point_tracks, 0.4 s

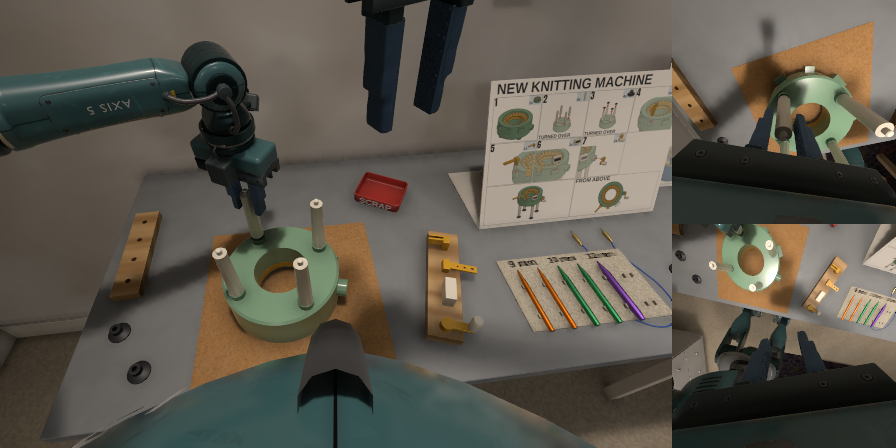R 53 -92 249, 2 67 74, 83 -42 36, 38. L -142 -34 534, -1 65 76, 93 29 -24, 29. Base. Head 0 49. Camera 550, 0 -66 -75
0: (437.3, -128.6, 0.160)
1: (374.2, 113.7, 0.239)
2: (431.5, 91.8, 0.260)
10: (231.1, 140.8, 0.443)
11: (261.3, 206.7, 0.528)
12: (235.4, 198.3, 0.540)
base: (0.000, 0.000, 0.000)
head: (-0.001, 0.854)

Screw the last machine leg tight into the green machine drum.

10: (232.2, 140.1, 0.443)
11: (262.1, 196.9, 0.543)
12: (233.3, 207.1, 0.526)
